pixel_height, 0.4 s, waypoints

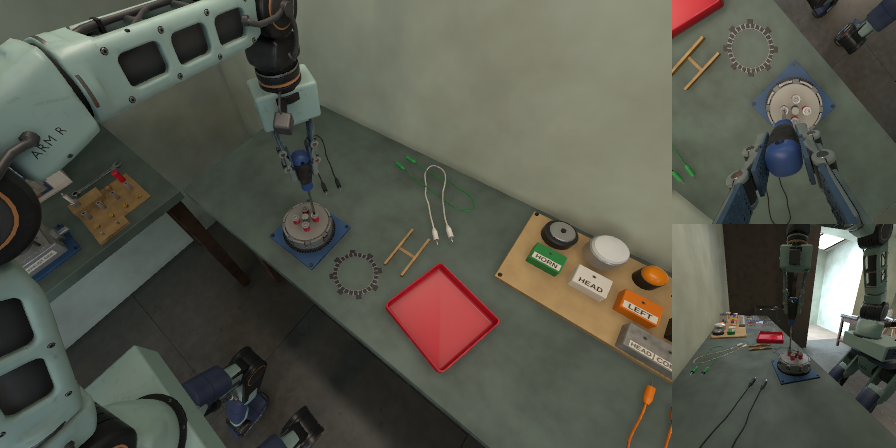R -105 439 413, 0 100 -3, -93 -1 -37, 31. Base. Camera 689, -7 84 53, 100 9 0

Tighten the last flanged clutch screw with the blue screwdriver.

R300164255501443500492 B500500500
